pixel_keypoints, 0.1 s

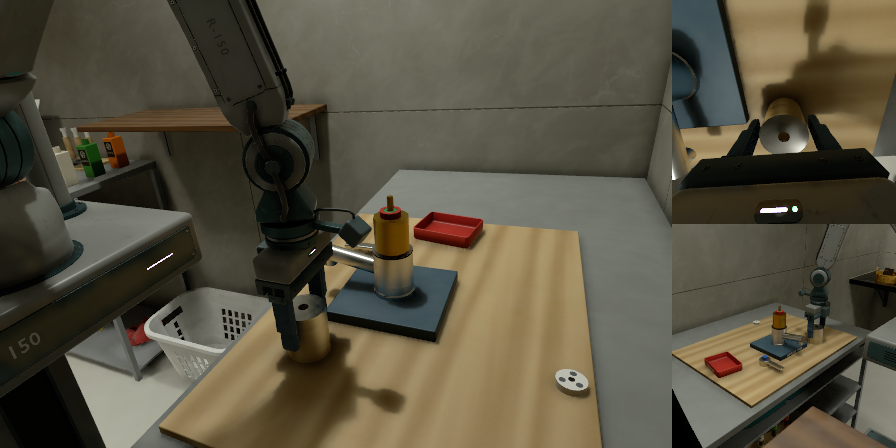R -40 128 560, 10 91 41, -41 41 -81, 69. Base. Camera 392, -10 -91 -40

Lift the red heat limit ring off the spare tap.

R456518496 B500500500
